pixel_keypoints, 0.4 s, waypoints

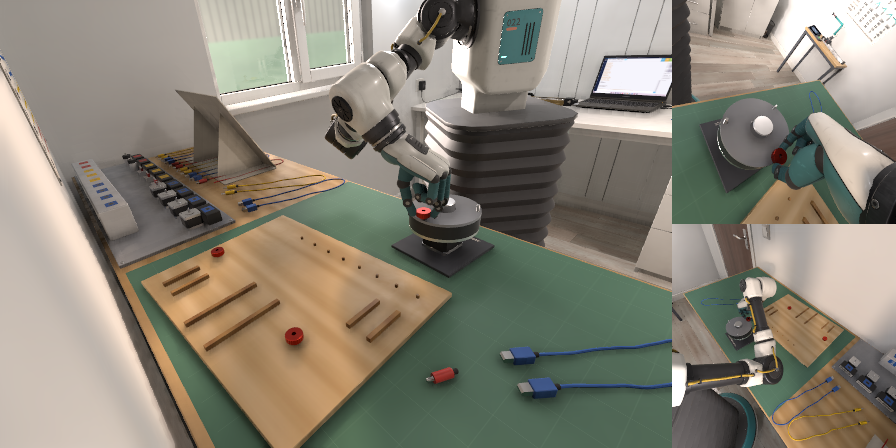R 154 -24 599, 9 87 48, 94 9 -34, 11, tips 14 28 124, 15 64 125, 6 44 74, -10 41 66, -22 39 59. Base. Camera 387, -9 -87 -48

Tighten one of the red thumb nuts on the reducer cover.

R588376503582474507589480497t503515496i502488496m500500495r500500496l501501497 B500500500
